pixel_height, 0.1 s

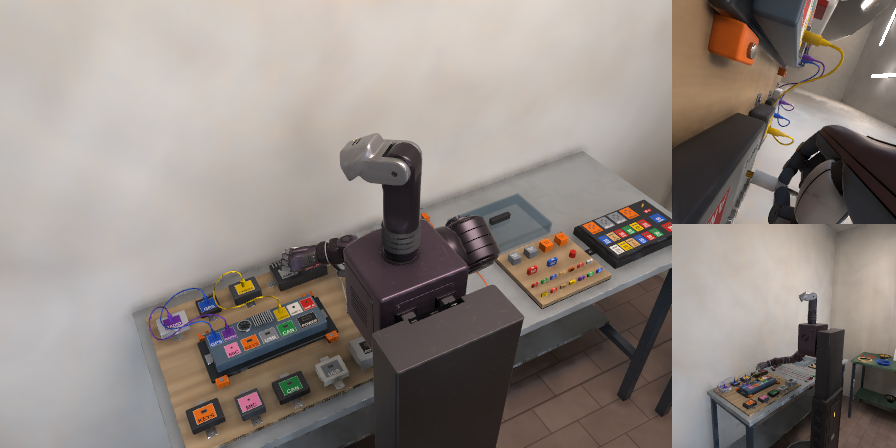R -216 1229 1268, -69 39 60, -70 -15 -70, 0, tips 13 31 91, 16 45 92, 6 38 53, -9 36 47, -18 35 42. Base. Camera 1311, -4 65 75, 100 6 0

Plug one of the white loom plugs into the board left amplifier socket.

R283261078501500496500t503512493i502488492r500500500l500500500 B500500500
